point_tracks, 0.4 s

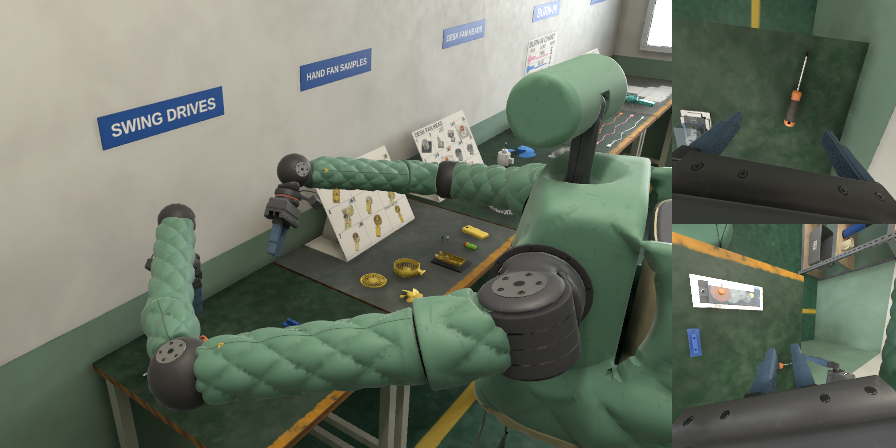R -152 65 1497, -22 96 -18, -28 -24 -93, 20. L -374 185 1493, -3 91 42, -70 -31 64, 110. Base. Camera 1022, 0 -90 -45
0: (285.1, 203.1, 1.519)
1: (276.4, 251.0, 1.516)
2: (270.4, 247.8, 1.479)
10: (179.0, 254.9, 1.443)
11: (169.1, 288.1, 1.535)
12: (197.6, 308.9, 1.452)
base: (0.000, 0.000, 0.000)

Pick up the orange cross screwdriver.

0: (285.1, 203.0, 1.519)
1: (276.5, 251.0, 1.516)
2: (270.4, 247.7, 1.479)
10: (178.2, 257.0, 1.447)
11: (172.5, 293.0, 1.526)
12: (192.2, 307.4, 1.469)
